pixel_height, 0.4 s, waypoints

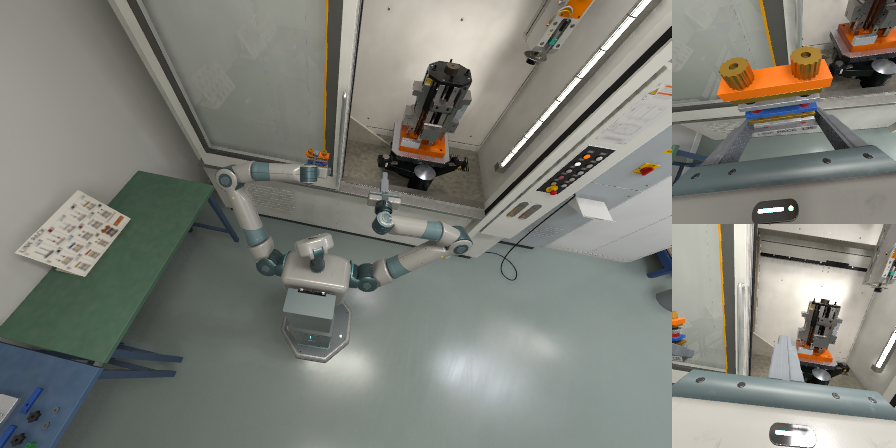R 258 786 742, 14 5 99, 99 0 -14, 0. L -44 904 887, 11 64 76, 99 0 -14, 110. Base. Camera 1460, 5 85 52, 100 -5 0

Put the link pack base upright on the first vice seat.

R383175674500500500501 L317167560501500500475 B485489477
